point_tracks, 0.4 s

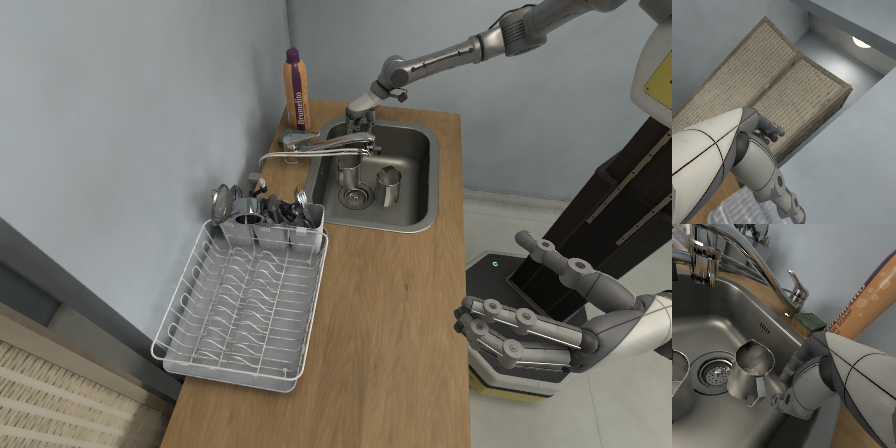R 75 -285 1262, -2 70 71, -97 17 -19, 10, tips 15 32 134, 16 69 135, 7 47 80, -11 43 71. L 167 47 381, -74 -50 44, 67 -56 49, 104, tips 9 10 133, 25 -112 135, 7 -113 135, -11 -113 131. Camera 994, 0 -57 -82
0: (360.0, 102.2, 1.177)
1: (362.1, 135.5, 1.265)
2: (353.4, 136.7, 1.259)
3: (0.015, 0.032, 0.134)
4: (0.016, 0.069, 0.135)
5: (0.007, 0.047, 0.080)
6: (-0.011, 0.043, 0.071)
10: (635.8, 348.8, 0.327)
11: (529.7, 234.9, 0.411)
12: (472.8, 312.7, 0.350)
13: (0.009, 0.010, 0.133)
14: (0.025, -0.112, 0.135)
15: (0.007, -0.113, 0.135)
16: (-0.011, -0.113, 0.131)

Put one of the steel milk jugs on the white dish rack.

0: (360.9, 117.0, 1.211)
1: (362.7, 148.4, 1.299)
2: (354.1, 149.5, 1.294)
3: (0.016, 0.032, 0.135)
4: (0.017, 0.069, 0.135)
6: (-0.011, 0.044, 0.071)
10: (635.6, 348.8, 0.328)
11: (529.6, 234.8, 0.411)
12: (472.8, 312.6, 0.350)
